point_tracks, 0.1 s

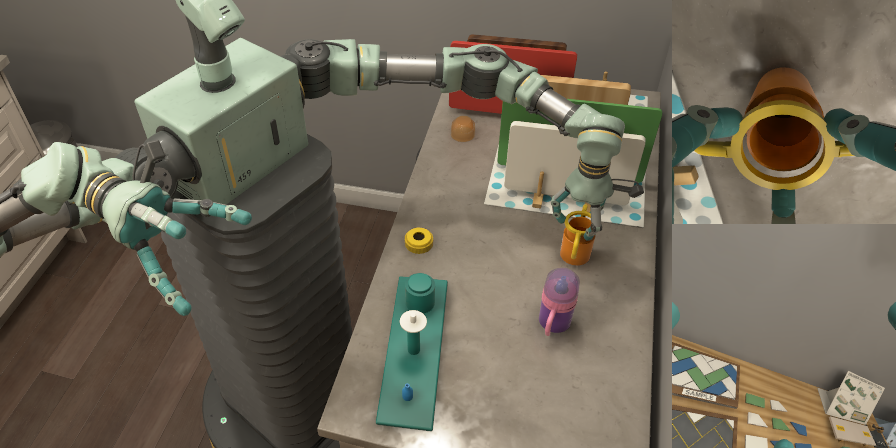R -173 35 917, 83 44 -34, -55 54 -63, 142, tips 0 -82 147, 71 41 147, -71 41 147. L 532 -5 1551, 9 70 71, 13 70 -70, 62, tips 0 38 146, 34 -20 146, -34 -20 146. Base. Camera 1259, -9 -70 -71
0: (131.5, 209.4, 0.958)
1: (240.3, 216.5, 0.968)
2: (155.1, 288.5, 0.866)
3: (0.000, -0.082, 0.147)
4: (0.071, 0.041, 0.147)
5: (-0.071, 0.041, 0.147)
10: (589.8, 179.6, 1.466)
11: (587.9, 234.2, 1.522)
12: (573.8, 207.8, 1.580)
13: (0.000, 0.038, 0.146)
14: (0.034, -0.020, 0.146)
15: (-0.034, -0.020, 0.146)
base: (0.000, 0.000, 0.000)

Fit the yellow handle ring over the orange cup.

0: (131.6, 209.4, 0.958)
1: (240.4, 216.5, 0.968)
2: (155.2, 288.5, 0.866)
10: (589.7, 181.1, 1.468)
11: (586.6, 233.2, 1.529)
12: (575.0, 211.4, 1.577)
13: (0.000, 0.021, 0.141)
14: (0.012, -0.007, 0.138)
15: (-0.011, -0.008, 0.138)
